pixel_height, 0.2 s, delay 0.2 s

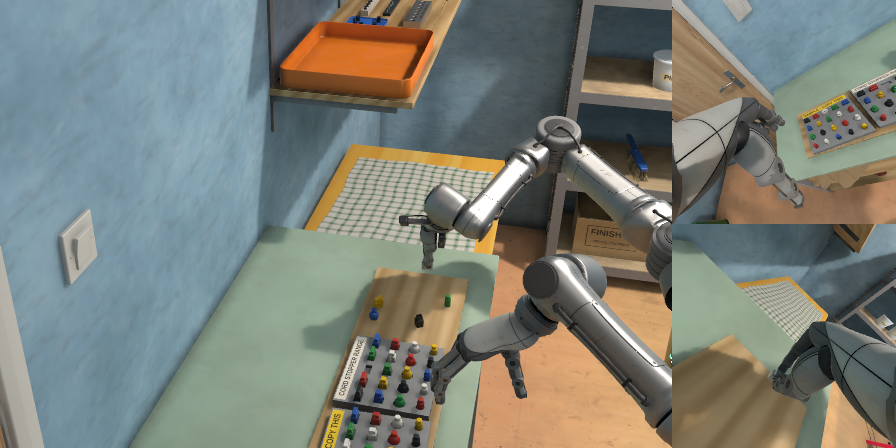R 220 1098 1733, 0 100 1, 2 -1 100, 2, tips 16 37 134, 17 62 135, 7 47 80, -11 43 71. L 224 885 1035, 0 100 0, 100 0 -2, 104, tips 9 10 133, 25 -112 135, 6 -113 135, -11 -113 131. Base. Camera 1164, 0 50 86, 100 -1 0

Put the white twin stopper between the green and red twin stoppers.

R417267084500470500498t501512496i502490496m500500495r500500495 L479386278500500500500 B500500500
